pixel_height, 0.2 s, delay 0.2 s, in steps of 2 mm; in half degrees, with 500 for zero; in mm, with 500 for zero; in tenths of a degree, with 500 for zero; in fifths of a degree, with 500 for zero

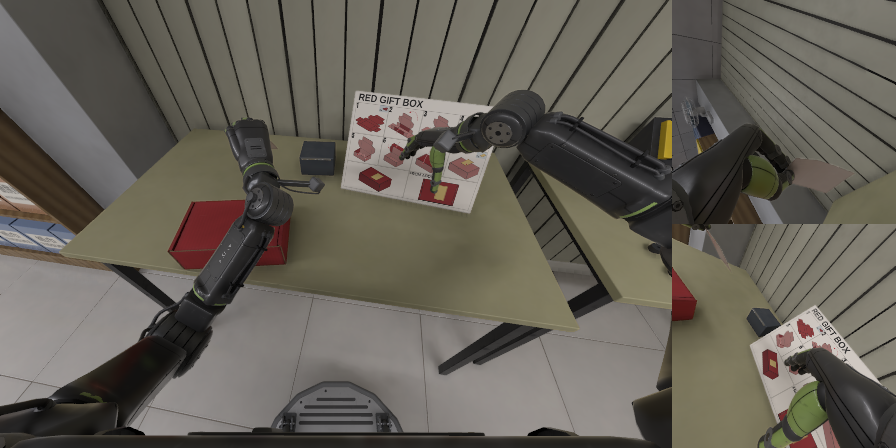R 197 353 475, -7 99 13, -43 -14 89, 96, tips 15 -12 123, 21 106 124, 4 106 125, -13 107 122, -28 105 102. L -193 289 511, -45 42 79, 2 89 -46, 0, tips 15 -39 123, 21 -49 125, 5 -51 123, -13 -47 121, -27 -50 110. Base. Head 0 49. Camera 1332, 0 75 66, 100 0 0

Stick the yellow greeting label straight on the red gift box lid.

R417170490500500500500t500499500m500500500r499501499l500500500 L250138522500500500501t504489496i500502498m500504498r500500500l500500500 B472597543 E501500
